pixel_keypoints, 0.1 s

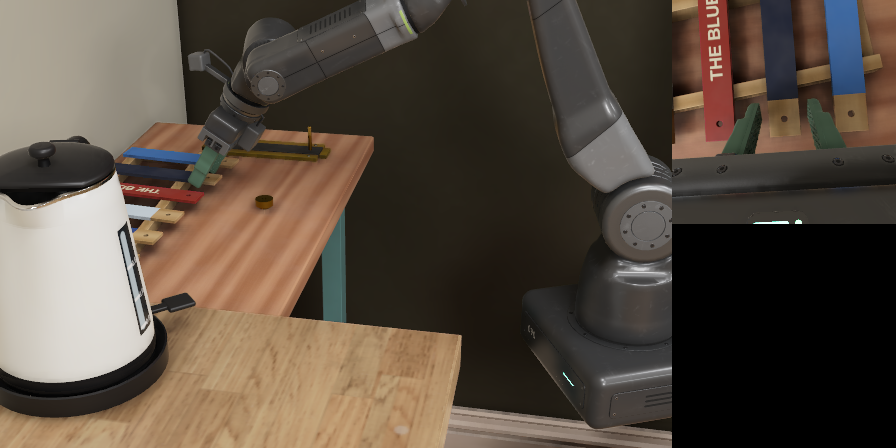R -196 -79 1513, -48 71 52, 30 -42 86, 46. Camera 620, -2 -90 -44

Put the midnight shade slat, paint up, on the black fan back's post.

R403327500366424512373414489
